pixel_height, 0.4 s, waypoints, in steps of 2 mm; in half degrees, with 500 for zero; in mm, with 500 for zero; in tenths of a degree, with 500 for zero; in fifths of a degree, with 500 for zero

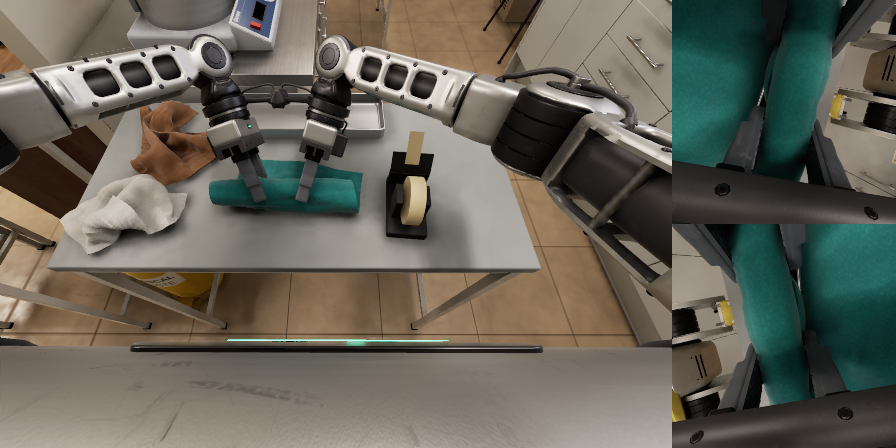R -56 413 286, -31 74 -60, 0 63 77, 35. L -132 413 286, 31 74 -61, 0 -63 -77, 35. Base. Head 0 62. Camera 1252, 0 88 47, 100 0 0

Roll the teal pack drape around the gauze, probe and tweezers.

R304188419516500500498 L262188419516500500498 B500500500 E501499
